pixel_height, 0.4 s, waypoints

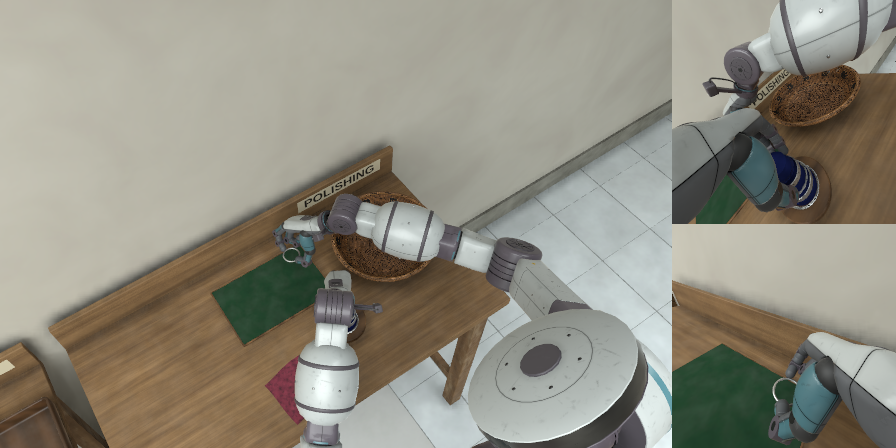R -185 1570 989, -29 90 -31, -74 0 67, 25, tips 24 26 133, 25 89 136, 9 55 82. L -32 1515 800, 5 100 2, 12 1 -99, 53, tips 21 -19 153, 30 -92 155, 5 -92 154. Base. Camera 1619, -3 82 57, 100 4 0

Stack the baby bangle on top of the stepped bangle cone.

R303256105499498501497t499502499i500496499m500500502 L337295170506496501509t501503500i500492500m500492500 B500500500
